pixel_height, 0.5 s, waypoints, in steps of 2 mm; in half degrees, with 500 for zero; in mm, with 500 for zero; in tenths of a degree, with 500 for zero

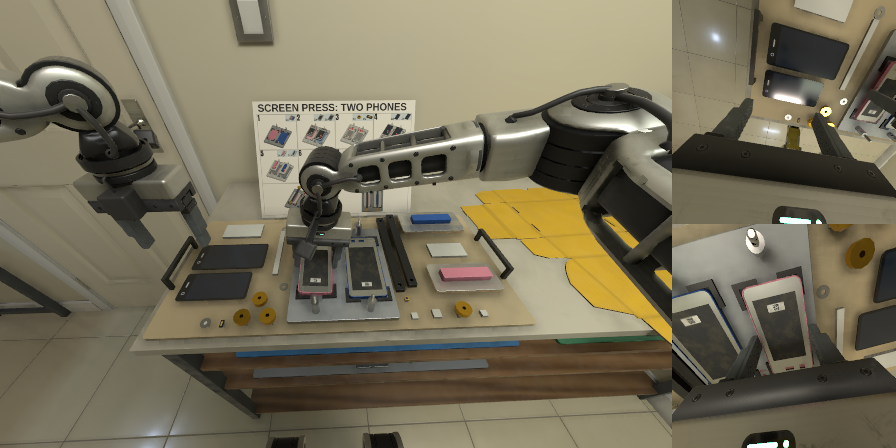R -41 367 299, -11 99 3, -99 -11 -4, 65. L -264 261 258, 0 100 0, 100 0 4, 83. Base. Camera 1230, 0 66 75, 100 0 0

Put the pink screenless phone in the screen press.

R317261427497500488496 L174238484500500499500 B500500500
